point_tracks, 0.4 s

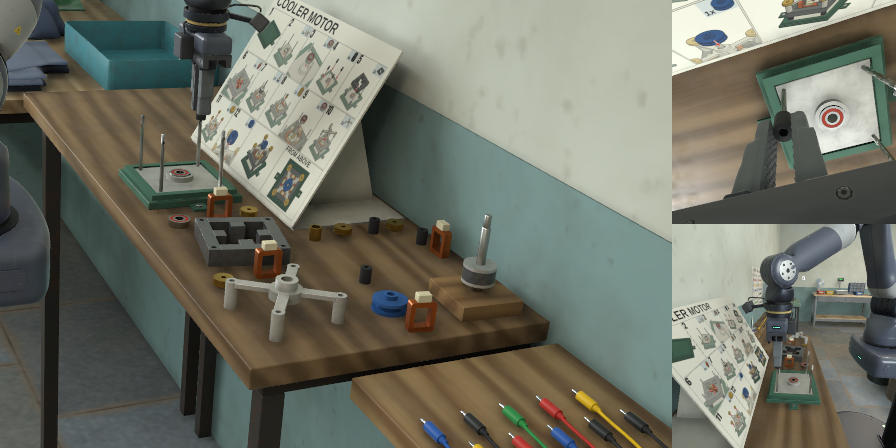R -212 -187 1760, -10 92 37, 46 37 -81, 15. Camera 1442, 10 -92 -37
0: (204.7, 28.4, 1.716)
1: (196.3, 100.6, 1.774)
2: (204.3, 107.0, 1.746)

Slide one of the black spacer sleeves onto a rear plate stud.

0: (202.5, 54.4, 1.731)
1: (196.0, 126.5, 1.783)
2: (200.5, 130.4, 1.767)
